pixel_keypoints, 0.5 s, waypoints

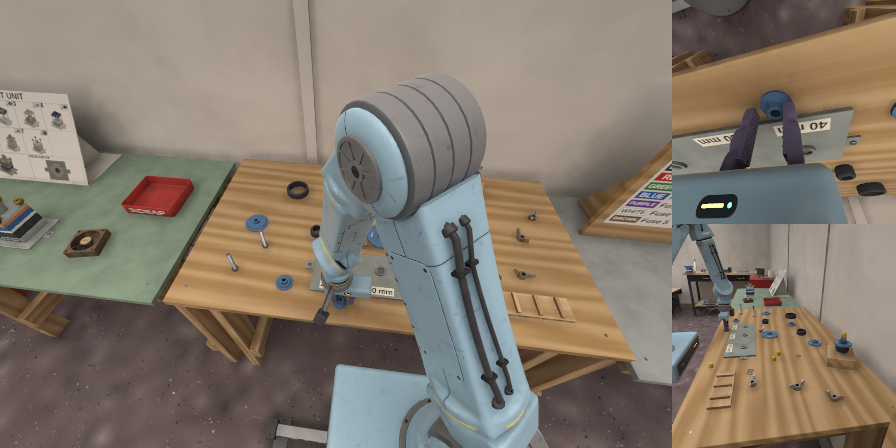R 2 180 680, 0 66 75, -99 -11 9, 29. Base. Camera 653, 0 -66 -76

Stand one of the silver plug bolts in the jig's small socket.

R500569499504609501496607497 B500500500
